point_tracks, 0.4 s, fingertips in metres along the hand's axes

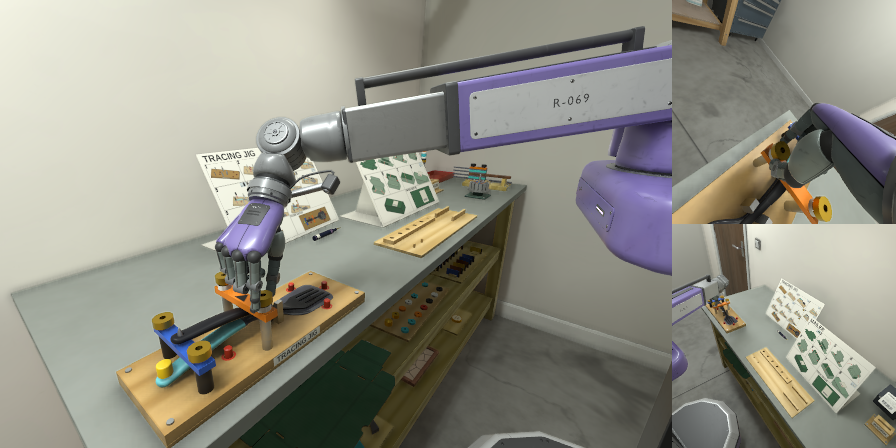R -105 103 465, 0 95 32, -33 31 -89, 9, tips 15 29 122, 15 70 123, 6 36 87, -9 31 78, -18 32 70. Base. Camera 358, -1 -95 -32
0: (255.1, 214.8, 0.426)
1: (267.5, 289.3, 0.478)
2: (256.6, 299.5, 0.452)
3 thumb: (0.015, 0.029, 0.122)
4 index: (0.015, 0.070, 0.123)
5 middle: (0.006, 0.036, 0.087)
6 ring: (-0.009, 0.031, 0.078)
7 little: (-0.018, 0.032, 0.070)
base: (0.000, 0.000, 0.000)

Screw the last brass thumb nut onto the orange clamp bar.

0: (255.2, 215.0, 0.426)
1: (265.9, 291.0, 0.474)
2: (258.5, 298.0, 0.456)
3 thumb: (0.020, 0.066, 0.103)
4 index: (0.023, 0.027, 0.106)
5 middle: (0.006, 0.034, 0.081)
6 ring: (-0.009, 0.030, 0.073)
7 little: (-0.016, 0.031, 0.065)
